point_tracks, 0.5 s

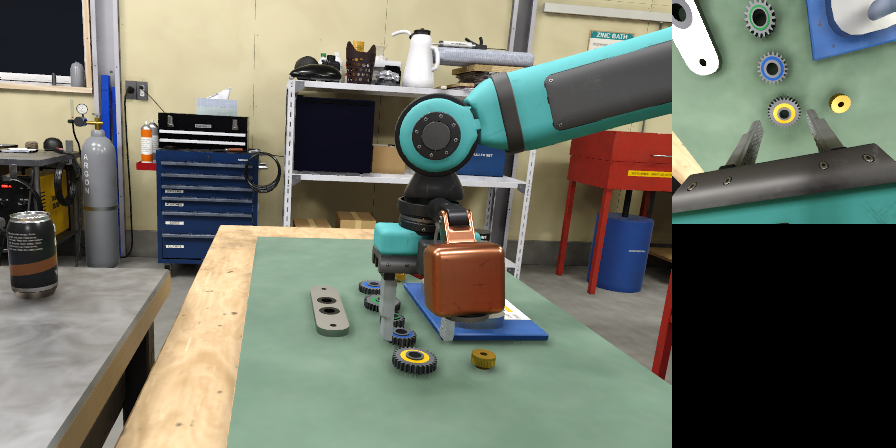R 95 122 603, -6 98 21, 99 3 12, 61. Camera 1098, 5 -98 -21
0: (425.9, 227.2, 0.578)
1: (382.0, 327.3, 0.598)
2: (449.7, 327.9, 0.608)

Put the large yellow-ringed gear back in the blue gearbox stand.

0: (423.3, 256.2, 0.585)
1: (379.9, 354.2, 0.605)
2: (447.0, 354.4, 0.615)
